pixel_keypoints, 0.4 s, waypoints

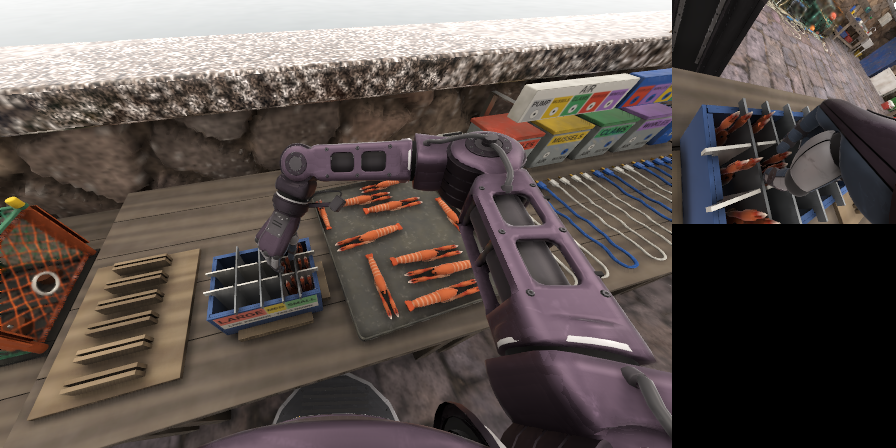R -103 78 461, -4 63 77, -52 65 -56, 9, tips 12 24 105, 13 55 105, 5 37 59, -8 34 53, -18 33 48. Base. Head -1 50. Camera 522, 0 -64 -77

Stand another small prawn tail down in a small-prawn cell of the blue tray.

R440500499455545503444565496t500495500i500504500m500500500r500500500l500500500 B500500500
